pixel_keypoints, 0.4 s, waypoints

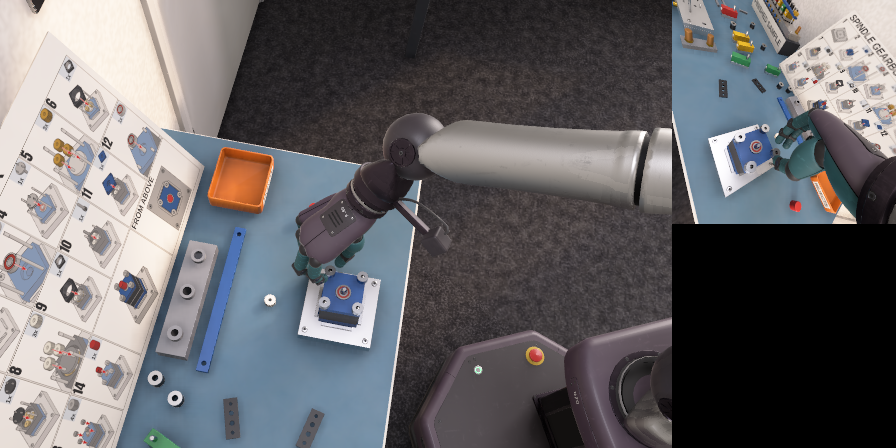R -9 59 859, -4 42 90, -88 42 -23, 17, tips 15 31 124, 24 63 126, 7 63 125, -10 40 65, -22 39 58. Base. Camera 925, 6 -42 -91

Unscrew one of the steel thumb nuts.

R498508500506566494481556506t500500500m500500500r500500501l500500502 B500500500
